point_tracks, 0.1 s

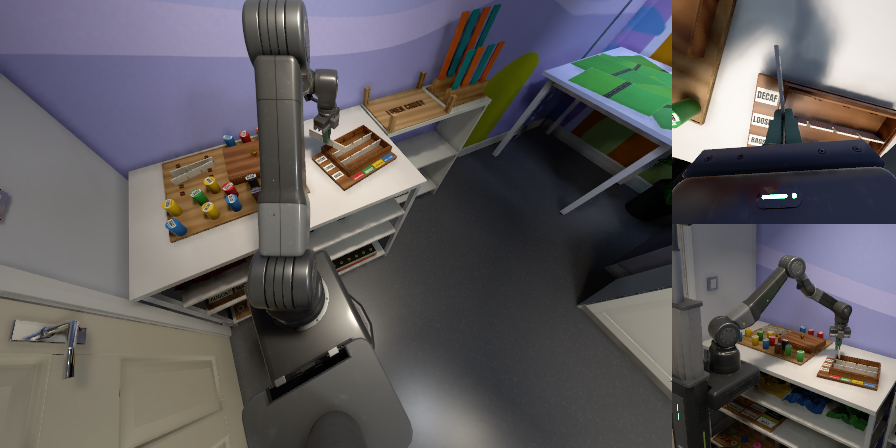R -39 -348 921, -4 48 88, 53 -73 43, 3. Base. Camera 720, 0 -51 -86
0: (325.9, 111.7, 0.816)
1: (324.1, 139.9, 0.916)
2: (327.2, 136.7, 0.926)
base: (0.000, 0.000, 0.000)

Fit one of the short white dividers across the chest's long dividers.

0: (339.8, 108.6, 0.826)
1: (336.6, 136.5, 0.927)
2: (339.6, 134.0, 0.935)
